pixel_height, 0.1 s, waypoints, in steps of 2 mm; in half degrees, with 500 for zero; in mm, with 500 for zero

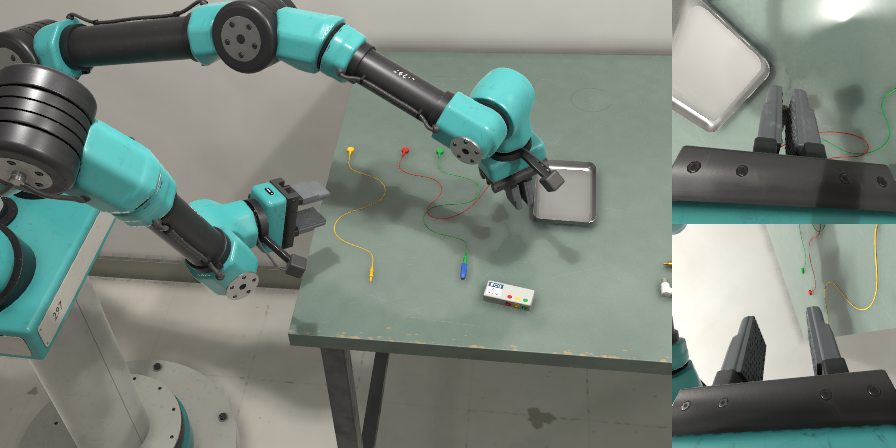R -121 929 992, 80 26 54, -22 96 -15, 40. L 202 994 1050, 19 98 -2, -93 17 -33, 8. Camera 1853, -7 70 71, 100 9 0

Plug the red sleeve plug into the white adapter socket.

R314203463500500500500 L552186426515515472493
